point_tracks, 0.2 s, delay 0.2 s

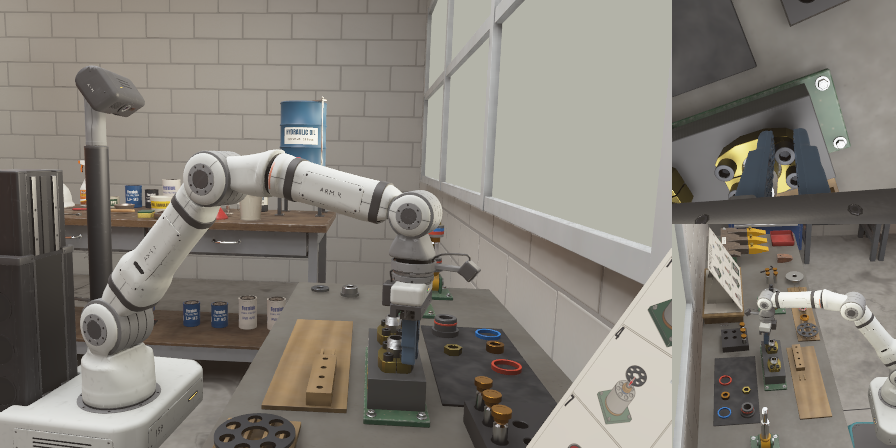R 118 206 823, -2 99 13, -32 12 -94, 15. Base. Camera 397, 2 -99 -13
0: (411.9, 278.7, 0.807)
1: (411.0, 348.7, 0.839)
2: (406.9, 356.5, 0.806)
base: (0.000, 0.000, 0.000)

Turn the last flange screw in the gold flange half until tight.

0: (410.0, 279.3, 0.802)
1: (415.4, 352.2, 0.824)
2: (398.6, 355.0, 0.811)
